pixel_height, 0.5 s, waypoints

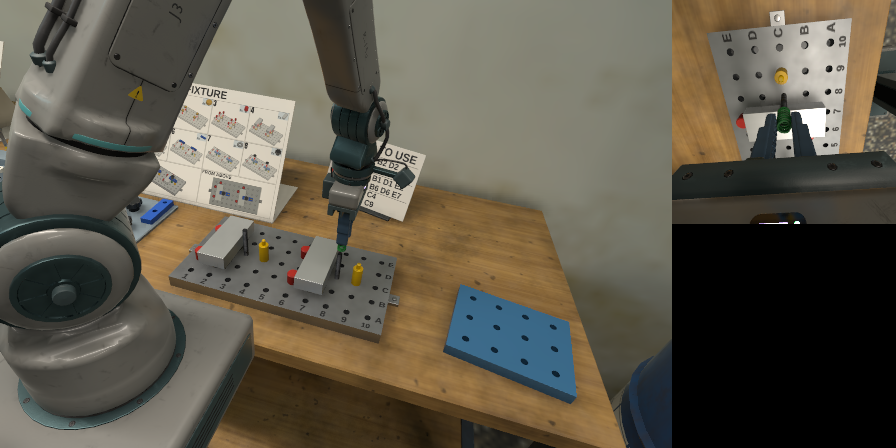R 53 413 547, 0 100 1, -26 1 -97, 16. Base. Camera 552, 5 58 81, 100 -9 0

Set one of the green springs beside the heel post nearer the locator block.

R342239126500500500492 B500500500
